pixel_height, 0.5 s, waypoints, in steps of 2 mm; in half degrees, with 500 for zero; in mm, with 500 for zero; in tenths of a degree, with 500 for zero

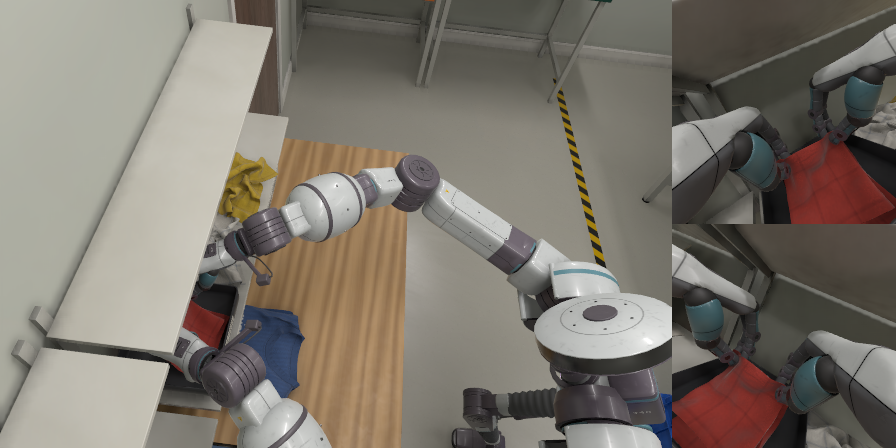R -275 1010 517, -40 89 -21, -90 -42 -10, 0, tips 23 51 152, 31 70 155, 6 69 154. L -285 1010 407, -34 90 28, 87 42 -28, 0, tips 21 -52 151, 29 -72 154, 6 -70 153. Base. Camera 2194, 5 81 58, 100 -7 0

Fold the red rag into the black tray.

R168298579500500495500t499510497i498490497m501495498 L153345579499500495500t504484494i500516494m500504498
